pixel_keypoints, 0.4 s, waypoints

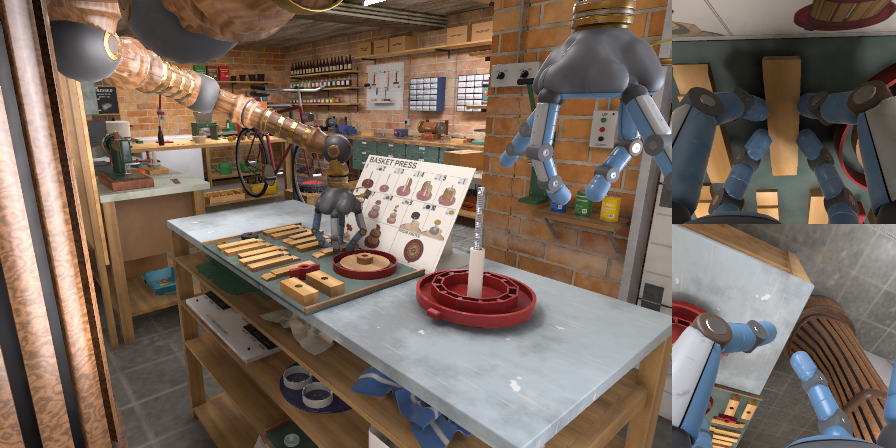R 298 -43 546, 1 96 27, -97 8 -24, 28, tips 0 -24 179, 143 0 160, 0 24 179, -146 0 157. L 8 67 1306, 2 96 27, 99 3 -17, 39, tips 0 30 177, 28 -4 176, 4 -28 176, -28 4 176. Base. Camera 439, -2 -96 -27

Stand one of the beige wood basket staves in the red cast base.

R731296565730435576703440561t500500500i504500496m500500500r499500499 L498447493508507492494509487t500492496i488514494m490509496r512490495 B500500500
